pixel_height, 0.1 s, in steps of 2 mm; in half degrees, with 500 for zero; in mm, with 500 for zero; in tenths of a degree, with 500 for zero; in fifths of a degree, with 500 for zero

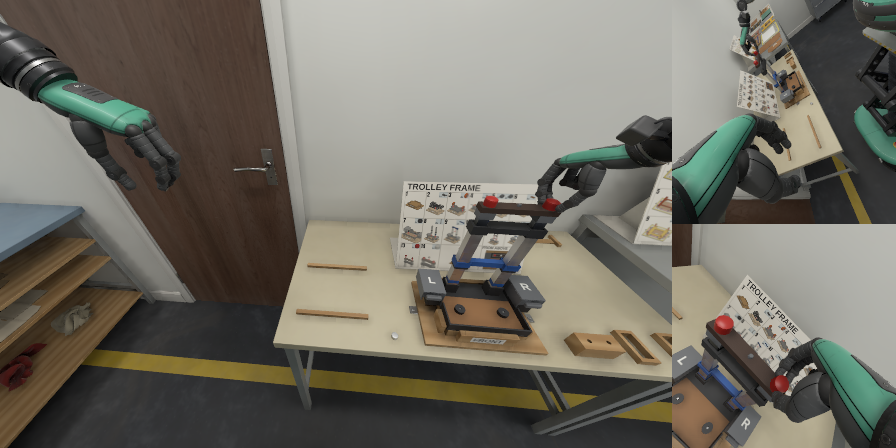R 451 255 392, -1 100 -1, -15 1 99, 17, tips 15 32 123, 23 64 125, 6 63 125, -10 40 64, -21 39 58. L -300 163 319, 0 100 0, -100 0 -8, 38, tips 15 -20 125, 24 -73 125, 7 -74 126, -10 -40 66, -21 -39 60. Base. Head 5 35. Camera 1375, 0 62 79, 100 1 0

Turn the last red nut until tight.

R552201560501535500511t500493501i500505501m501507501r500500501l500500501 L146180606t500501500r500500499l500500500 B500500500
